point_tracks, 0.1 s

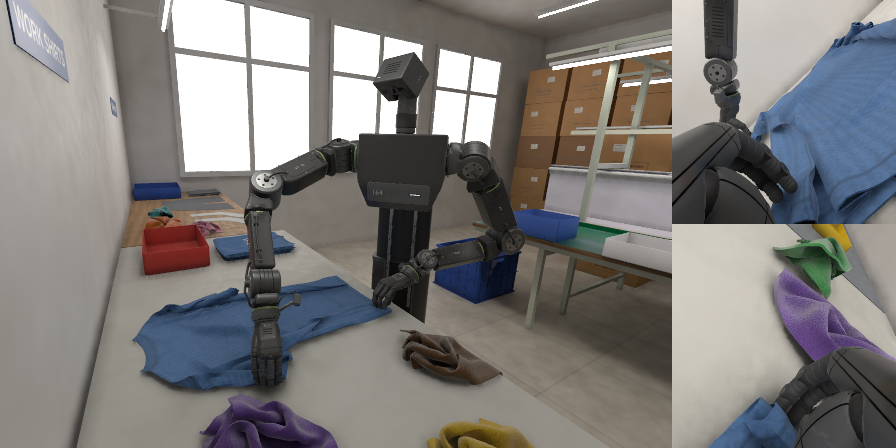R -137 333 720, -3 97 24, 25 24 -94, 26, tips 13 22 104, 18 60 105, 3 61 105, -11 59 102, -23 60 92. L 140 252 1025, -39 92 1, 78 32 54, 27, tips 13 -20 104, 18 -59 106, 3 -60 105, -10 -57 103, -23 -58 92. Base. Camera 514, 3 -97 -24
0: (272.1, 325.0, 0.692)
1: (272.5, 366.8, 0.742)
2: (274.0, 380.8, 0.699)
3: (0.013, 0.022, 0.104)
4: (0.018, 0.060, 0.105)
5: (0.003, 0.061, 0.105)
6: (-0.011, 0.059, 0.102)
7: (-0.023, 0.060, 0.092)
10: (394.4, 268.2, 1.024)
11: (384.7, 304.6, 1.038)
12: (374.2, 301.8, 1.013)
13: (0.013, -0.020, 0.104)
14: (0.018, -0.059, 0.106)
15: (0.003, -0.060, 0.105)
16: (-0.010, -0.057, 0.103)
17: (-0.023, -0.058, 0.092)
base: (0.000, 0.000, 0.000)

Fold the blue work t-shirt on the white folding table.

0: (271.9, 324.9, 0.694)
1: (272.6, 369.5, 0.734)
2: (273.5, 377.3, 0.710)
3: (0.014, 0.037, 0.100)
4: (0.017, 0.052, 0.104)
5: (0.003, 0.056, 0.104)
6: (-0.011, 0.056, 0.102)
7: (-0.023, 0.058, 0.092)
10: (395.0, 268.3, 1.026)
11: (384.6, 304.5, 1.039)
12: (375.5, 302.0, 1.017)
13: (0.013, -0.024, 0.103)
14: (0.018, -0.055, 0.105)
15: (0.003, -0.058, 0.104)
16: (-0.010, -0.053, 0.102)
17: (-0.023, -0.054, 0.092)
